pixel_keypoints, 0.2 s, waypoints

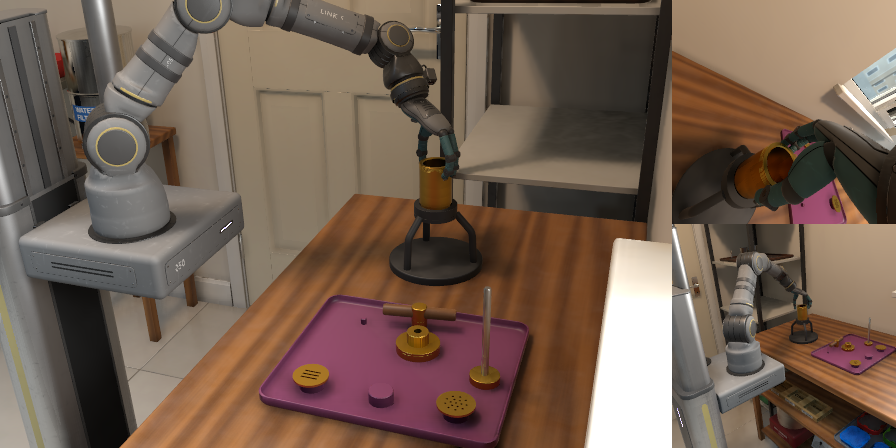R 168 -97 1270, 5 91 42, 53 33 -78, 59, tips 14 3 105, 18 75 105, 3 75 105. Base. Camera 636, -5 -91 -42

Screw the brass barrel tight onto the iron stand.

R598308502575413479619411525t500500500i500500500m500500500 B501500500
